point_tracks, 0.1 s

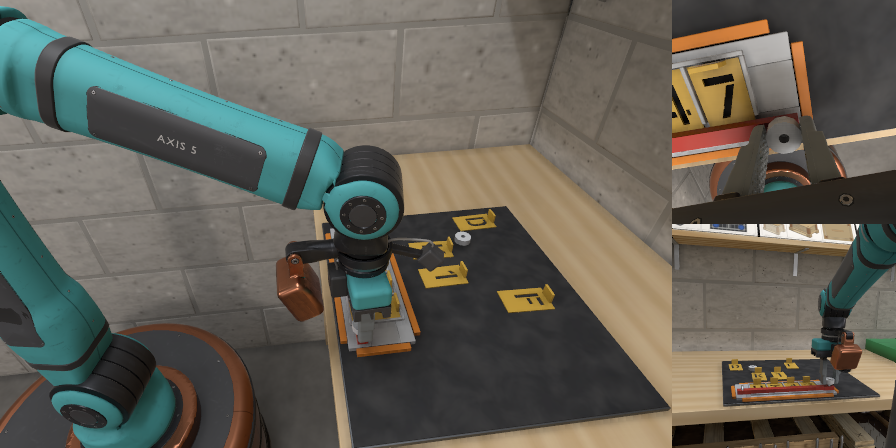R 38 144 567, 3 80 60, 15 59 -79, 29. Camera 507, -3 -80 -60
0: (362.5, 260.8, 0.495)
1: (358.1, 309.1, 0.587)
2: (365.1, 335.8, 0.548)

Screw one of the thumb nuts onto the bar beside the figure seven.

0: (362.9, 261.9, 0.496)
1: (360.4, 317.5, 0.576)
2: (363.2, 328.4, 0.561)
